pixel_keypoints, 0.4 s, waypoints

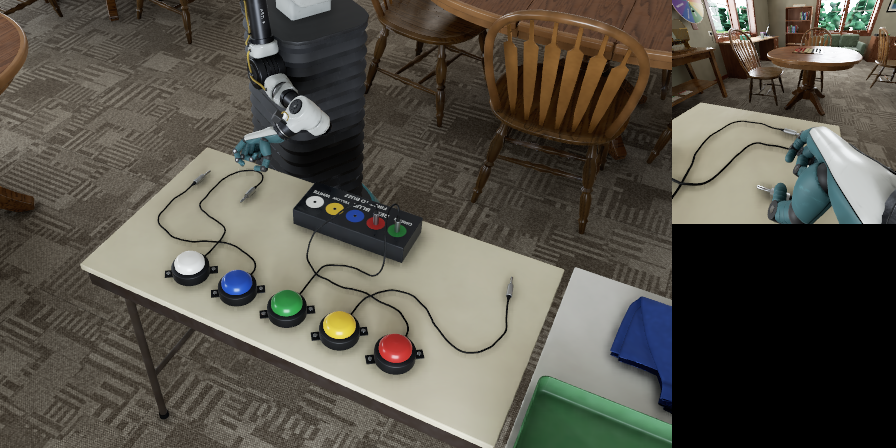R -240 -149 1955, -29 94 18, -87 -34 35, 18, tips 17 24 107, 17 70 108, 6 43 74, -10 40 66, -21 39 60. Base. Camera 1315, 0 -73 -68

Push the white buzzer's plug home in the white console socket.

R426393529421457529410451529t500501500i499500500m500500500r500501500l500500500 B500500500
